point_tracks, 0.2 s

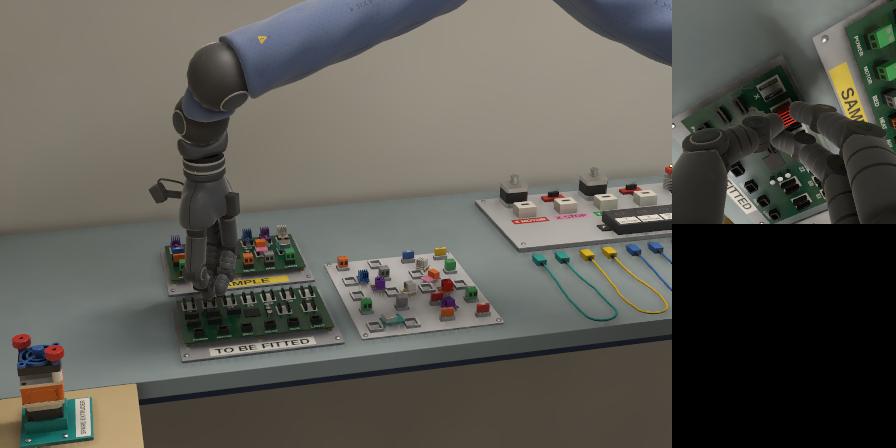R -186 90 1669, 1 90 43, 33 -41 85, 0, tips 0 -12 176, 15 14 178, -15 -3 172. Base. Camera 774, -1 -92 -39
0: (206.0, 210.1, 1.618)
1: (207.5, 286.3, 1.661)
2: (213.2, 280.2, 1.678)
3: (0.000, -0.012, 0.176)
4: (0.015, 0.014, 0.178)
5: (-0.015, -0.003, 0.172)
base: (0.000, 0.000, 0.000)

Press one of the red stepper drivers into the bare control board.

0: (206.3, 213.7, 1.620)
1: (208.2, 289.7, 1.663)
2: (213.9, 283.6, 1.680)
3: (0.000, 0.018, 0.158)
4: (0.015, -0.017, 0.162)
5: (-0.015, -0.013, 0.166)
